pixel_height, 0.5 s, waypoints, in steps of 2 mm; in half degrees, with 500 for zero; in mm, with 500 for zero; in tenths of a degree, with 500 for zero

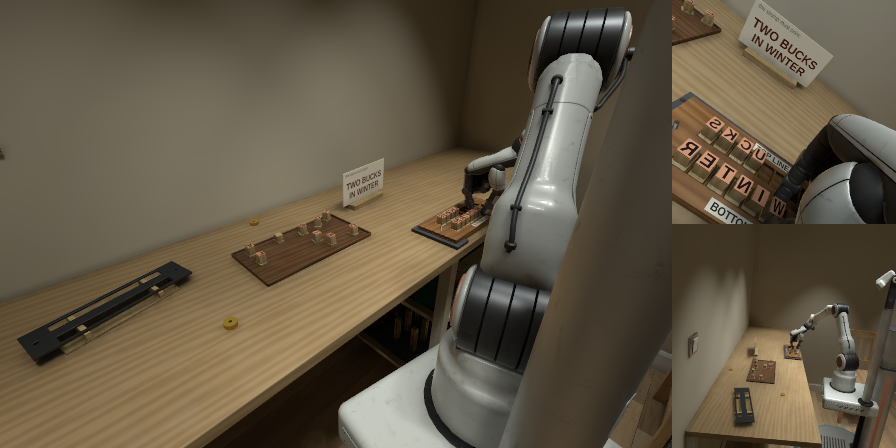R 414 420 911, 0 100 0, -68 0 74, 5, tips 22 47 176, 22 83 178, 10 64 89, -14 61 80, -31 60 72. Base. Camera 1264, -1 46 89, 100 2 0

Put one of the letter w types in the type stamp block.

R477206422500500500506t501495500i500503500m500500501r500500500l501500500 B500500500
